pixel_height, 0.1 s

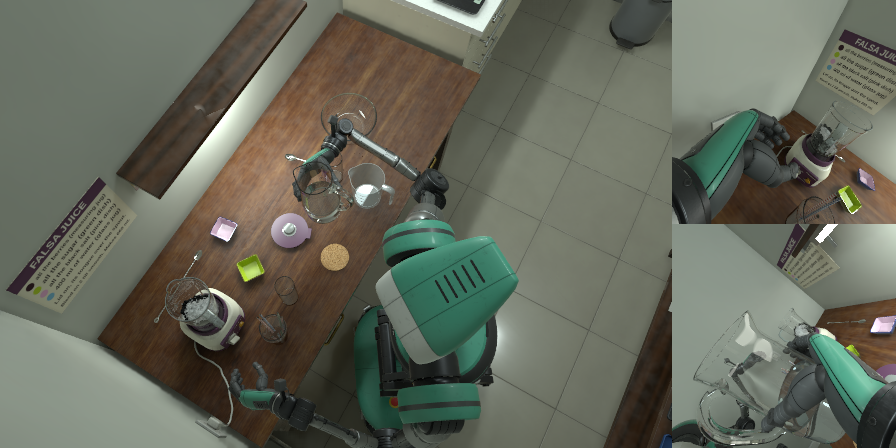R -110 1405 665, 15 0 -99, -98 10 -15, 96, tips 13 -18 121, 21 99 125, 2 102 126, -14 104 122, -28 104 102. L -301 1491 171, -33 54 77, 92 0 40, 38, tips 15 -20 124, 21 -73 126, 4 -74 126, -13 -74 122, -28 -76 110. Base. Camera 1794, -4 93 37, 100 4 0

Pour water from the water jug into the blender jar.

R304201390496490491493t505556502i500456496m502467497r501484503 L246370304500500500500t500500500r500500500l500500500 B500500500
